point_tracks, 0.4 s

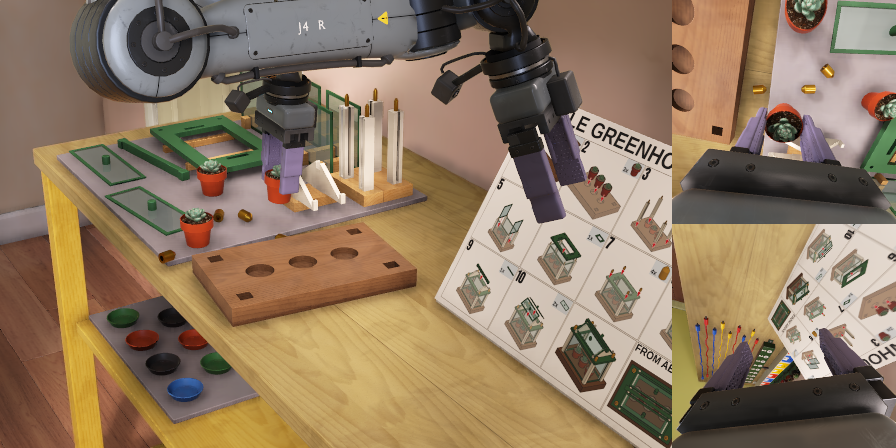R 228 -35 1098, 35 90 25, 39 -39 84, 94. L -82 -67 1594, -9 91 40, -50 -39 77, 47. Base. Camera 688, 0 -91 -42
0: (522.4, 78.9, 1.068)
1: (546.3, 209.8, 1.050)
2: (570.5, 169.7, 1.145)
10: (284.7, 99.8, 1.546)
11: (269.0, 169.6, 1.620)
12: (289.9, 185.6, 1.568)
base: (0.000, 0.000, 0.000)

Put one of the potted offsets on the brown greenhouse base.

0: (522.3, 78.9, 1.068)
1: (546.2, 209.9, 1.050)
2: (570.3, 169.7, 1.145)
10: (326.4, 115.3, 1.461)
11: (310.3, 188.5, 1.534)
12: (329.9, 205.2, 1.485)
